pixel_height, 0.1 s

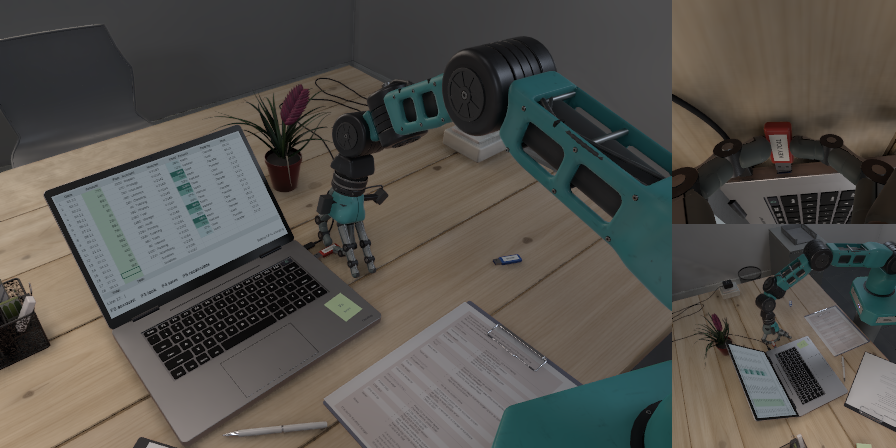R 1 669 758, -20 96 -18, 60 -2 -80, 11, tips 0 -16 109, 19 87 107, 0 10 109, -19 88 107. Camera 676, 1 63 78, 100 -1 0

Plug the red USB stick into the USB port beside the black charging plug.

R332248007500500500489t500517487i500500500m500475478r500500500
